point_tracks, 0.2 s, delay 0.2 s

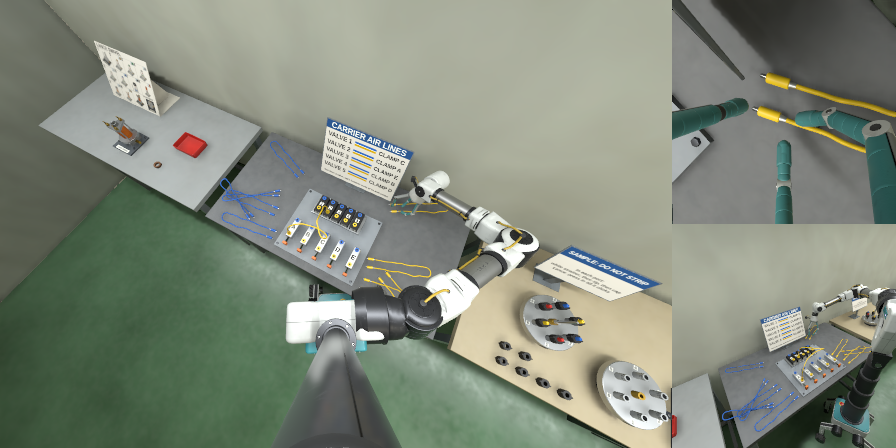R 343 -84 1206, -24 30 92, 95 29 15, 45, tips 0 -47 200, 17 10 200, -17 10 200. Base. Head -2 69. Camera 1142, -1 -36 -93
0: (412.5, 197.9, 1.095)
1: (394.4, 205.3, 1.201)
2: (405.4, 208.9, 1.211)
3: (0.000, -0.047, 0.200)
4: (0.017, 0.010, 0.200)
5: (-0.017, 0.010, 0.200)
base: (0.000, 0.000, 0.000)
head: (-0.037, 1.200)

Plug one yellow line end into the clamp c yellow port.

0: (412.1, 198.8, 1.103)
1: (394.1, 206.0, 1.209)
2: (405.1, 209.6, 1.219)
